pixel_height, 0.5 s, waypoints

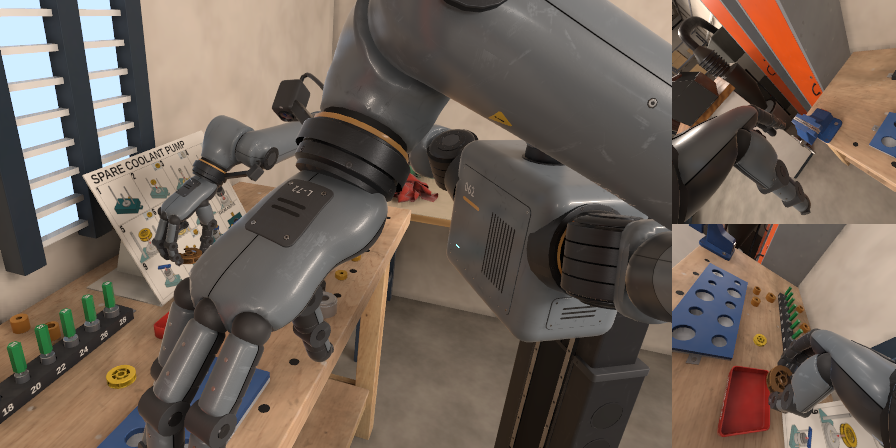R -250 427 808, 0 100 0, -72 0 -69, 38, tips 17 19 123, 26 73 124, 6 74 124, -14 42 57. L -40 216 233, 0 100 0, 65 0 76, 96, tips 17 13 122, 29 -106 123, 6 -107 125, -18 -107 121. Base. Camera 588, 2 41 91, 100 -5 0

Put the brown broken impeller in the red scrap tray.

R192297063499496500485t501515498i499492499m500492498r500499501 L253388373 B500500500
